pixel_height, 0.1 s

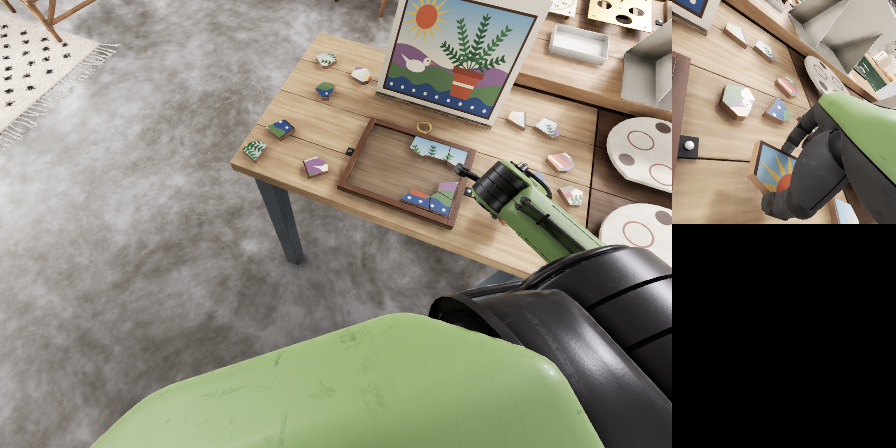R 376 631 348, 17 98 -4, 81 -12 57, 30, tips 15 15 124, 15 77 125, 7 45 63, -10 43 56. Base. Head -17 64. Camera 683, 0 90 43, 100 0 0

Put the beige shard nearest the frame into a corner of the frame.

R507204053500505500485t500512499i501489499m500500500r500500500 B500500500
